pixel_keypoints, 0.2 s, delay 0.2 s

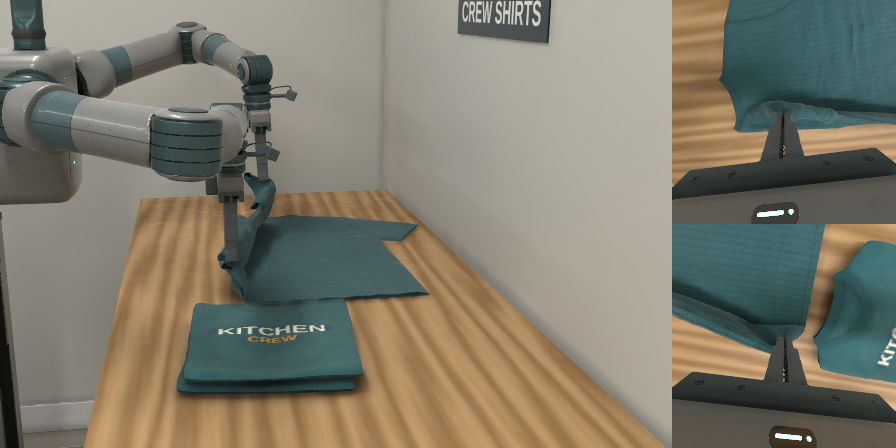R -204 59 1616, 0 97 26, 18 25 -95, 3. L -182 -122 2066, 5 96 27, 18 25 -95, 3. Base. Camera 564, 0 -97 -26

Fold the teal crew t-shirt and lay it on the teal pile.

R395456501394544499395548502 L408348496408420497408419494 B500500500
